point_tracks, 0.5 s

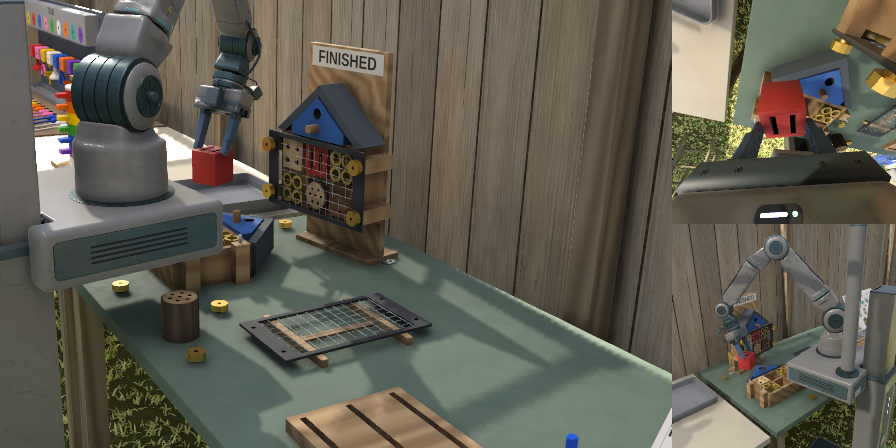R -253 -158 1768, -24 97 -7, 86 18 -48, 59. Base. Camera 597, 3 -95 -30
0: (225.9, 89.6, 1.777)
1: (196.1, 143.1, 1.787)
2: (226.7, 148.3, 1.749)
base: (0.000, 0.000, 0.000)

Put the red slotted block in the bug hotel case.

0: (223.2, 101.0, 1.689)
1: (192.8, 155.0, 1.718)
2: (211.1, 162.1, 1.665)
